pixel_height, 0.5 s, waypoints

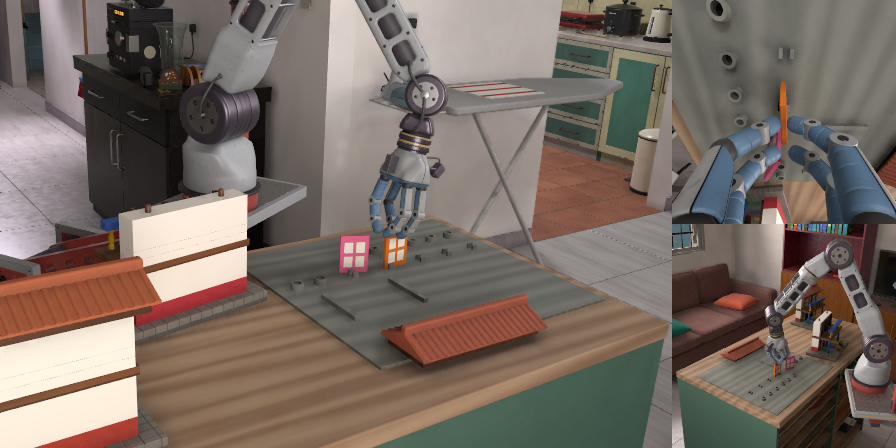R 126 518 1437, -20 97 -16, 61 0 -79, 5, tips 19 -10 147, 18 11 147, -18 12 146, -18 -12 147. Base. Camera 603, 2 34 94, 100 -5 0

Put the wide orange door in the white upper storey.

R390228085501499499495t500505498i500493498m500493498r500509498 B500500500
